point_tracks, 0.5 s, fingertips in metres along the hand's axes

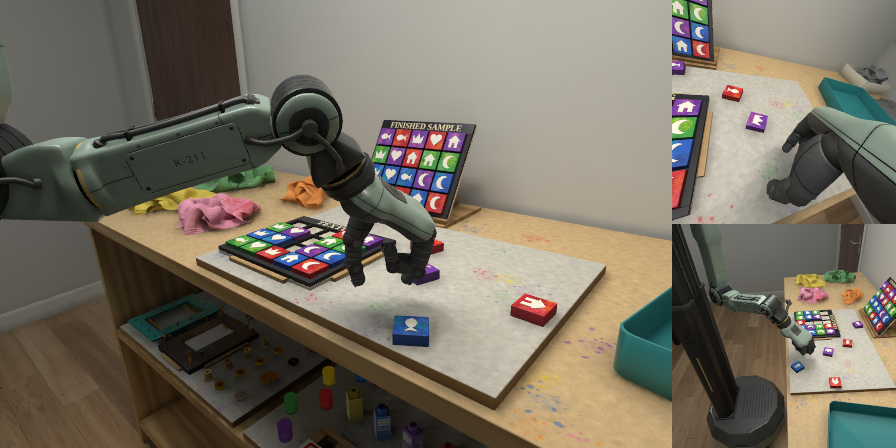R 67 70 621, -8 85 51, 99 -1 17, 33, tips 19 21 149, 19 92 150, 8 52 90, -13 48 80. Base. Camera 348, -5 -94 -33
0: (396.0, 197.4, 0.559)
1: (364.7, 273.6, 0.616)
2: (401.0, 272.5, 0.625)
3 thumb: (0.019, 0.021, 0.149)
4 index: (0.019, 0.092, 0.150)
5 middle: (0.008, 0.052, 0.090)
6 ring: (-0.013, 0.048, 0.080)
base: (0.000, 0.000, 0.000)

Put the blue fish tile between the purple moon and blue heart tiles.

0: (410.7, 209.3, 0.518)
1: (388.9, 299.3, 0.562)
2: (431.4, 301.4, 0.552)
5 middle: (0.007, 0.053, 0.089)
